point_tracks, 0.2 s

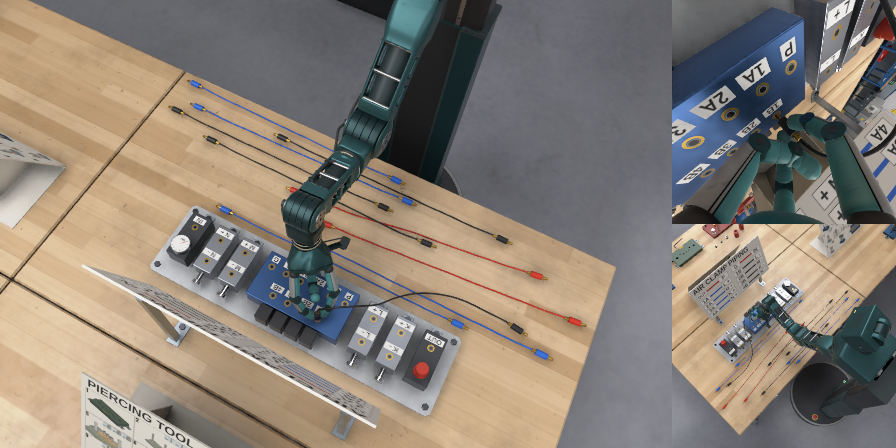R -40 177 1199, 12 95 30, 12 28 -95, 21, tips 0 29 106, 12 7 152, -12 7 153. Base. Camera 1233, 2 -44 -90
0: (308.0, 254.4, 1.163)
1: (314.6, 304.3, 1.218)
2: (316.4, 312.8, 1.179)
3: (0.000, 0.029, 0.106)
4: (0.012, 0.007, 0.152)
5: (-0.012, 0.007, 0.153)
base: (0.000, 0.000, 0.000)

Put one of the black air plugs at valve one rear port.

0: (308.0, 255.2, 1.166)
1: (315.0, 306.4, 1.215)
2: (316.1, 311.9, 1.190)
4: (-0.002, -0.002, 0.144)
5: (0.003, -0.002, 0.144)
